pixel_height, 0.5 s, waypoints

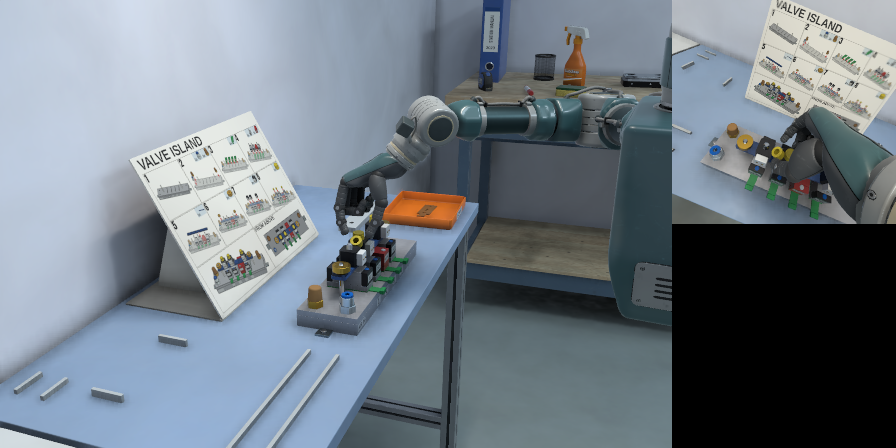R 31 429 1158, -13 94 -32, -93 -1 36, 17, tips 15 24 125, 15 69 126, 6 44 74, -10 40 67, -21 39 60. Base. Camera 556, 0 34 94, 100 1 0

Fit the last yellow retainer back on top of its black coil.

R356236113500500500492t500506499i500495499m500500499r499500500l501500500 B500500500
